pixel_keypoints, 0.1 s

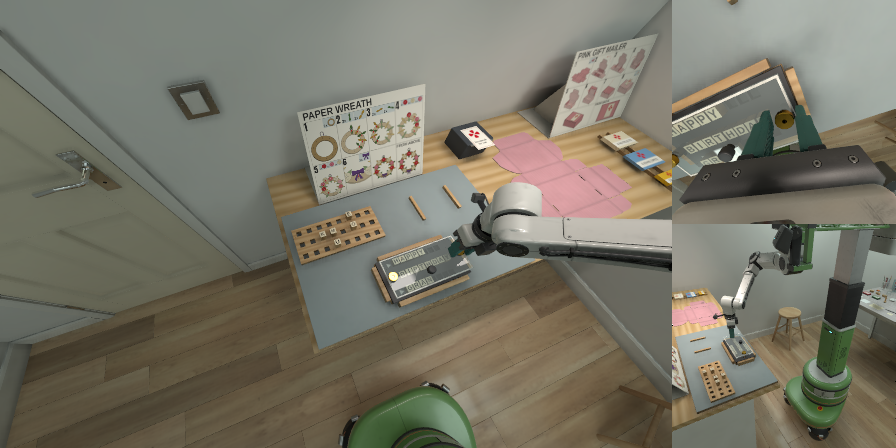R 350 74 632, 0 48 88, 99 -12 6, 33. Base. Head -20 61. Camera 669, 0 -49 -87

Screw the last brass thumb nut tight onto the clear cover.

R647509500617538501627537499 B500500500 E501500
